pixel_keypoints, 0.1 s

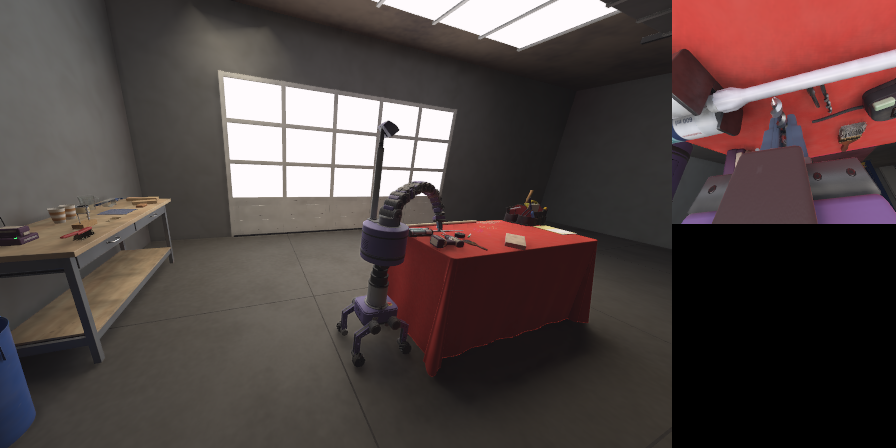R 933 52 2008, 2 98 -17, 99 1 16, 11. Base. Camera 624, 5 -96 -28

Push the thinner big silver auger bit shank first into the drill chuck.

R601490500602509501603509499 B500500500
